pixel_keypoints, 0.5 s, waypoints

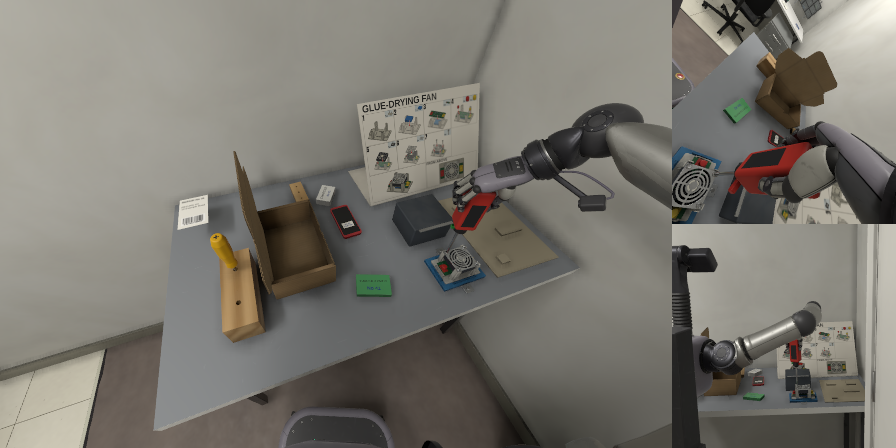R 271 -34 498, 3 50 87, -100 -7 7, 36, tips 13 13 105, 17 62 105, 4 63 106, -10 63 101. Base. Head 2 50. Camera 587, 0 -65 -76

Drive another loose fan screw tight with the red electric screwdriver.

R677409496648470506628474489t505529492i500484496m500491497r500495499 B500500500
